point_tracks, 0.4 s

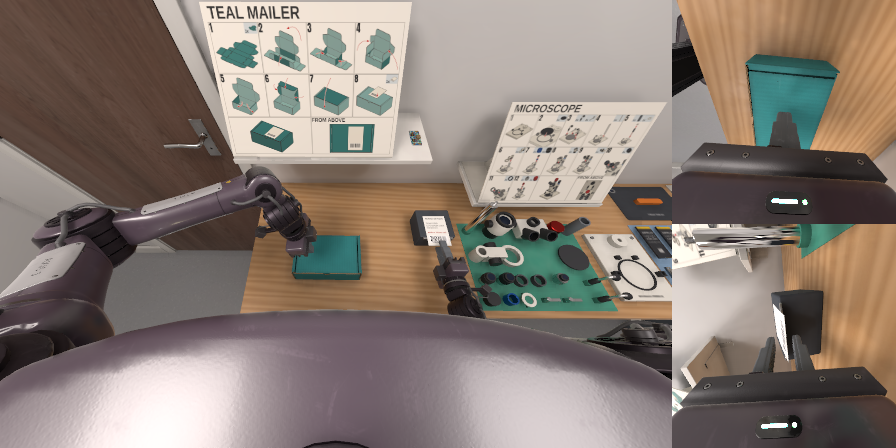R 345 77 734, 1 -74 67, -1 67 74, 24. L -80 76 686, 21 49 85, 1 -87 50, 0. Base. Head 0 60. Camera 755, 0 -50 -87
0: (452.7, 279.9, 0.654)
1: (442.7, 242.3, 0.717)
2: (437.8, 250.3, 0.750)
10: (294.8, 229.8, 0.584)
11: (309.1, 244.9, 0.691)
12: (308.7, 251.0, 0.681)
base: (0.000, 0.000, 0.000)
head: (-0.002, 1.046)

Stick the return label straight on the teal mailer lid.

0: (451.7, 275.5, 0.660)
1: (440.5, 241.0, 0.733)
2: (438.3, 244.7, 0.748)
10: (292.5, 210.1, 0.594)
11: (306.9, 228.0, 0.701)
12: (306.4, 233.8, 0.691)
head: (-0.003, 1.046)
